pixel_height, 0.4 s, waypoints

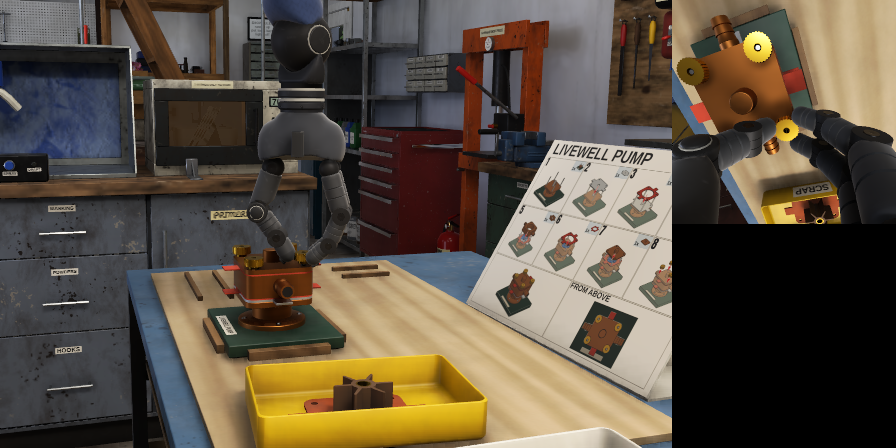R -43 196 1003, 0 100 0, 100 0 -7, 14, tips 0 -19 176, 15 17 177, -15 17 178. Base. Camera 331, 0 16 99, 100 -1 0

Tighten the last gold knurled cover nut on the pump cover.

R301246136500588500486t500505499i500497500m500497499 B500500500
